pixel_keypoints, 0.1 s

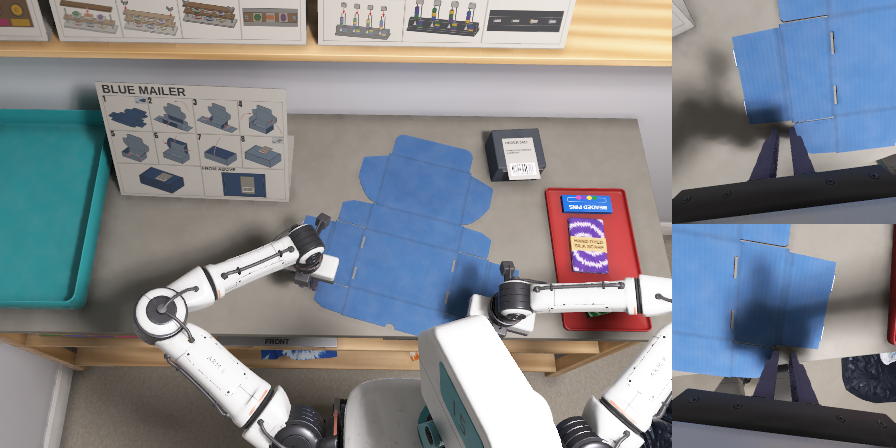R 337 242 1326, 0 39 92, 96 25 -11, 19. L -64 138 1366, -2 39 92, 96 25 -9, 19. Base. Camera 2127, 1 -39 -92

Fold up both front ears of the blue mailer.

R659636493636651493655659493 L472560492483589492464580493 B500500500
